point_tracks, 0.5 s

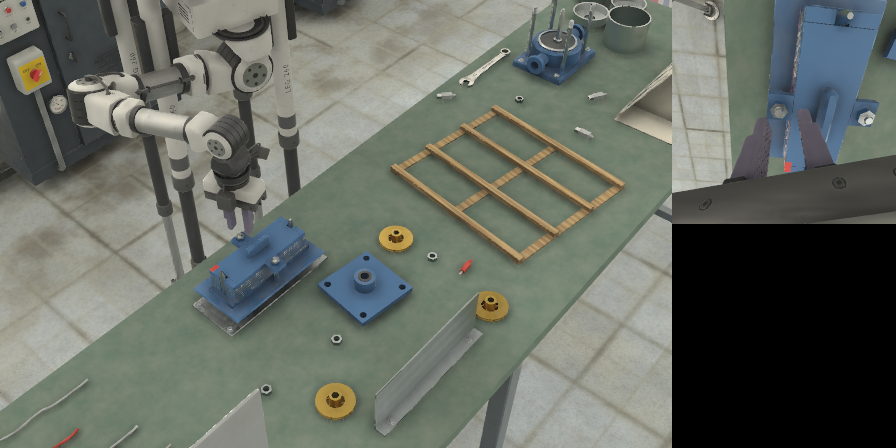R -191 2 1618, 3 71 70, 92 26 -30, 28. Base. Camera 1280, -2 -71 -71
0: (232.3, 178.8, 1.533)
1: (228.8, 220.7, 1.625)
2: (249.8, 226.9, 1.610)
base: (0.000, 0.000, 0.000)

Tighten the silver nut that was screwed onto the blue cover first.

0: (230.7, 181.9, 1.544)
1: (226.7, 224.3, 1.633)
2: (248.8, 228.6, 1.623)
